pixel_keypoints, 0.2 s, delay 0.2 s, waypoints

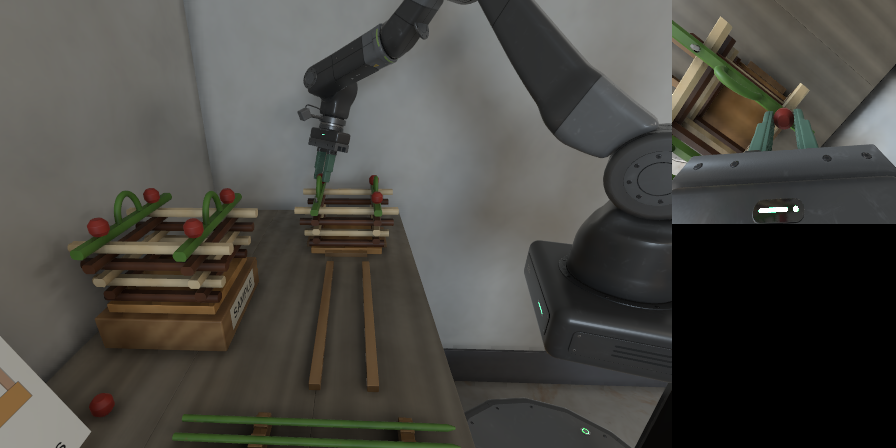R -37 -127 908, -20 95 23, -65 -30 70, 24. Base. Camera 397, -1 -92 -40

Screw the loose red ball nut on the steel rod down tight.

R484361477488431503481427496 B500500500
